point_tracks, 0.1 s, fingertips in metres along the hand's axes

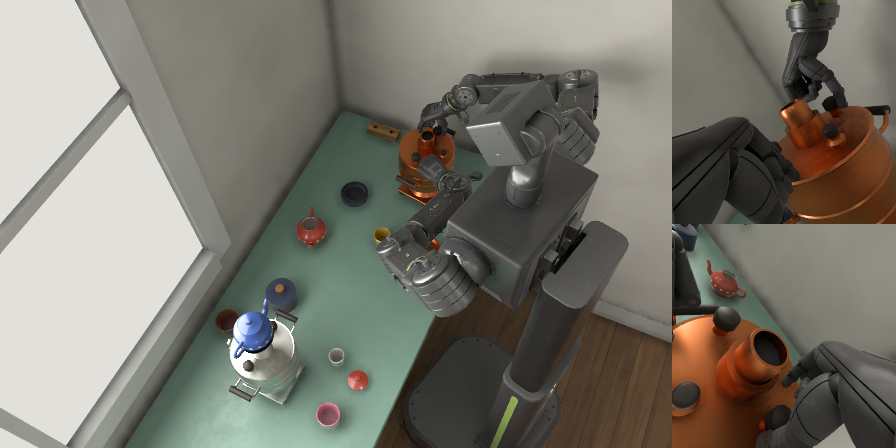R 283 -271 1954, 9 53 84, -98 -10 17, 34, tips 10 5 104, 11 67 106, 6 37 62, -8 34 55, -18 33 50. L 273 -160 1901, -4 5 100, 57 82 -2, 0, tips 17 -37 68, 17 -38 104, 5 -37 62, -8 -34 56, -19 -33 50. Base. Camera 1748, -9 -53 -84
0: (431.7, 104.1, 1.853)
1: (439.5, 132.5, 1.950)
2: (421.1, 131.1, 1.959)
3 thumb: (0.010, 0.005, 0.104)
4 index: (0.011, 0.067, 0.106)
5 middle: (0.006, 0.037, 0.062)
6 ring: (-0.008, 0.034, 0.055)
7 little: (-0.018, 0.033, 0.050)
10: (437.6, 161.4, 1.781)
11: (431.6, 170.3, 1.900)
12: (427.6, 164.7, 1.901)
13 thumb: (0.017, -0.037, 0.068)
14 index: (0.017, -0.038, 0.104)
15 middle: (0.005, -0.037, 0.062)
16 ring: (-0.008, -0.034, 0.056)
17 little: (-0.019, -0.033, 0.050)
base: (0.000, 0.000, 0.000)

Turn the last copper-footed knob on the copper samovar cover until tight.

0: (431.5, 103.9, 1.855)
1: (436.5, 132.1, 1.953)
2: (423.8, 131.2, 1.959)
3 thumb: (0.007, 0.015, 0.104)
4 index: (0.011, 0.066, 0.106)
7 little: (-0.017, 0.033, 0.050)
10: (437.2, 162.8, 1.787)
11: (431.3, 172.0, 1.907)
12: (427.4, 166.4, 1.907)
13 thumb: (0.017, -0.037, 0.067)
14 index: (0.016, -0.029, 0.100)
17 little: (-0.019, -0.033, 0.051)
